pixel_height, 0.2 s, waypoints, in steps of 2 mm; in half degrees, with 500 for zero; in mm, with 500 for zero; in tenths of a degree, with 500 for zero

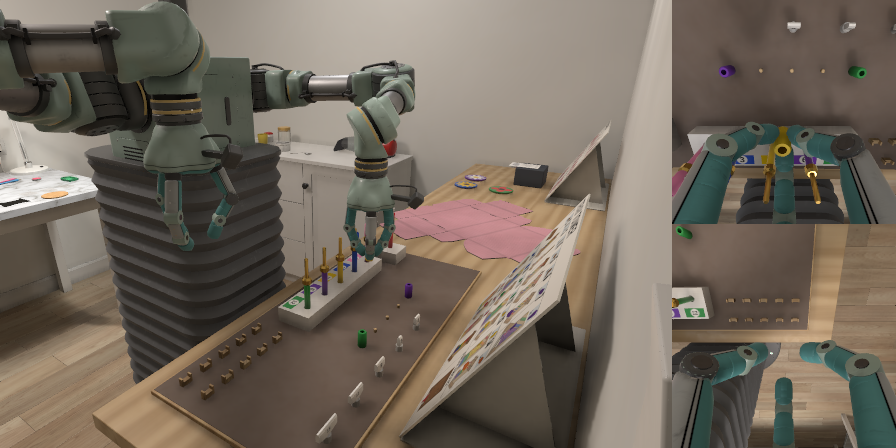R -196 216 540, 1 100 0, -89 0 -46, 35, tips 0 -26 146, 22 13 146, -23 13 146. L 64 335 744, 1 100 0, -4 0 -100, 10, tips 0 12 146, 12 -7 146, -12 -6 146. Base. Camera 1274, 0 35 94, 100 0 0

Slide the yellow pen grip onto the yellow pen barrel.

R193232529500500500499t500500500i500500500m500500500 L350225488501500500490t500488494i484510490m515508491 B500500500
